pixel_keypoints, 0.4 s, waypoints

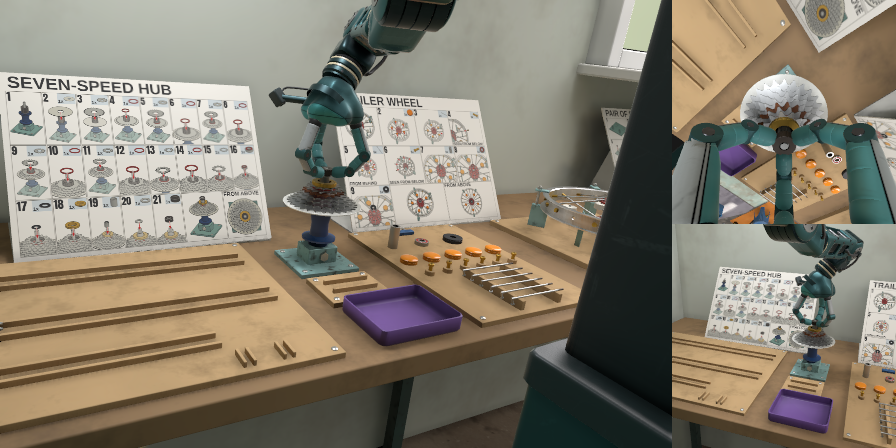R -17 -77 924, -11 94 32, 62 -19 76, 19, tips 0 -18 135, 16 9 135, -15 8 134. Base. Camera 367, 11 -94 -32

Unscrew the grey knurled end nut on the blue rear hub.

R496319500481431495495425504t500497499i503502499m497502499 B500500500
